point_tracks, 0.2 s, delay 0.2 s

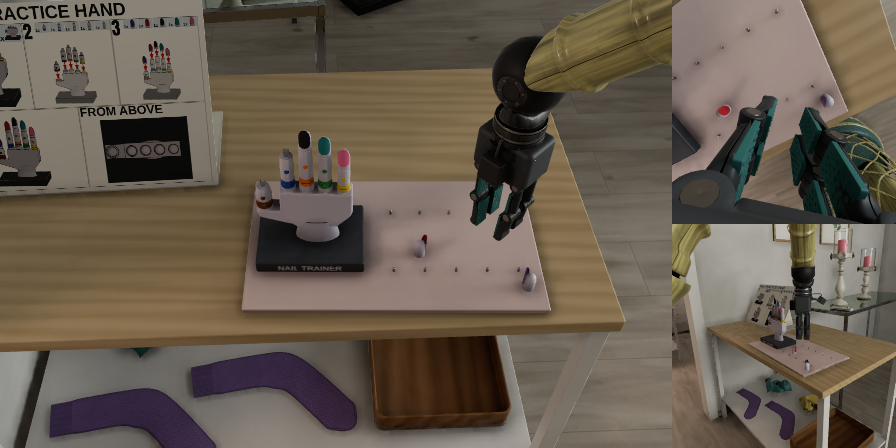R 220 -14 1000, 0 66 75, 70 54 -48, 26. Camera 869, -1 -67 -74
0: (512.9, 147.2, 0.910)
1: (483.5, 203.6, 1.011)
2: (510.8, 221.7, 0.989)

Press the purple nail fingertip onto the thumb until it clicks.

0: (555.1, 186.6, 0.937)
1: (520.6, 239.7, 1.035)
2: (551.7, 253.7, 1.018)
